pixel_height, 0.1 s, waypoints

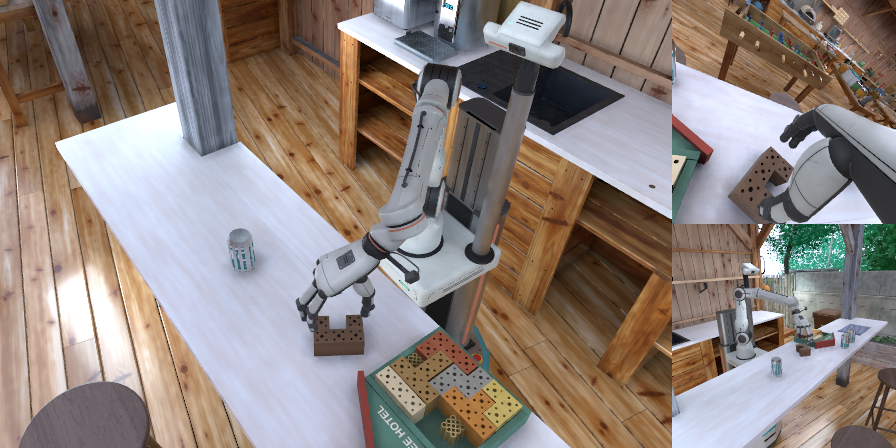R 17 1015 773, -1 100 0, -97 -1 -25, 102, tips 22 6 177, 34 129 178, 9 129 178, -14 57 94, -31 55 85. Base. Camera 1133, 1 69 73, 100 -1 0

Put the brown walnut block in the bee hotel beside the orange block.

R338315127499490499486t500509500i500492501m500492500r500500499l500500499 B500500500
